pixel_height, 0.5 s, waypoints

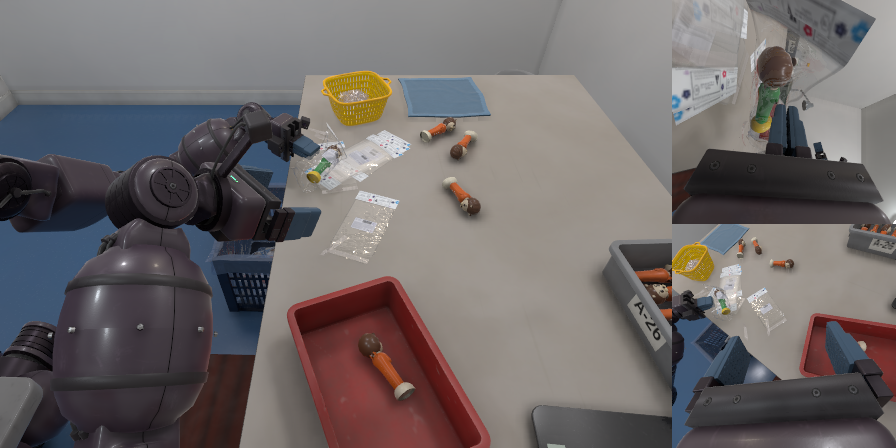R -75 367 409, 64 53 56, 66 0 -76, 94. L -67 572 812, 81 14 -57, 12 -99 -7, 2. Camera 655, -1 71 71, 100 2 0

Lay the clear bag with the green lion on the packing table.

R282200288 L313161055502498513498
